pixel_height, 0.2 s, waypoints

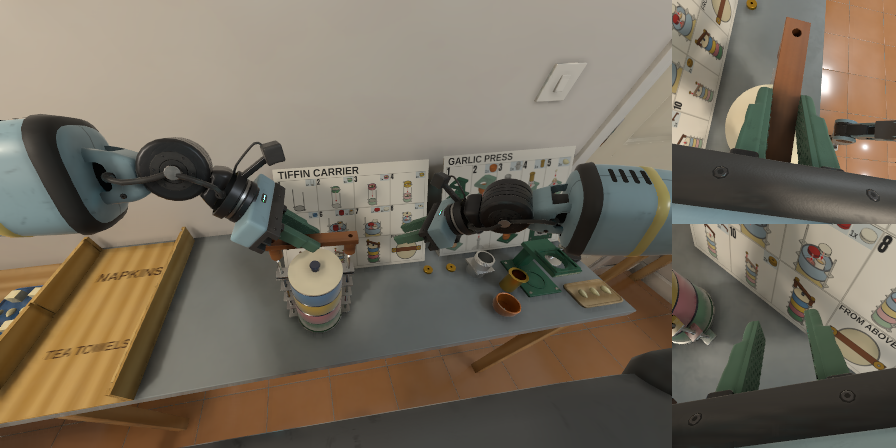R 162 393 362, -58 73 37, 54 0 84, 34. L -42 290 255, 71 70 6, 9 -1 -100, 21. Base. Head -7 45. Camera 571, 0 71 71, 100 0 0

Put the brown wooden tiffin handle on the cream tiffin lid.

R403233178 L311243268500500500479 B500500500
